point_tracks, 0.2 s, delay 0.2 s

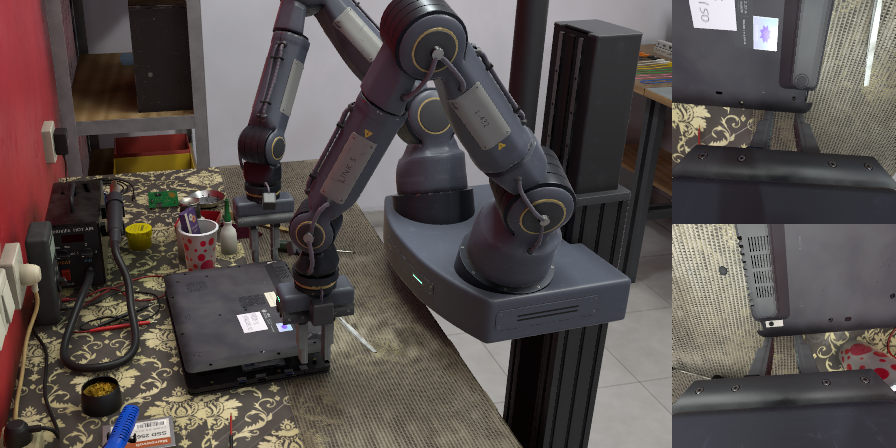R -139 62 1563, -1 93 37, -95 11 -28, 26. L -34 201 1253, -2 90 44, 95 -11 28, 26. Base. Camera 747, 1 -91 -41
0: (262.3, 196.8, 1.519)
1: (275.5, 253.2, 1.570)
2: (252.3, 256.0, 1.557)
10: (314.4, 284.8, 1.201)
11: (327.5, 349.0, 1.260)
12: (299.3, 353.5, 1.247)
base: (0.000, 0.000, 0.000)

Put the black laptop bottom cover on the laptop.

0: (263.3, 207.5, 1.525)
1: (276.5, 263.8, 1.574)
2: (253.4, 266.6, 1.561)
10: (313.6, 296.3, 1.211)
11: (326.0, 358.9, 1.271)
12: (298.1, 363.3, 1.258)
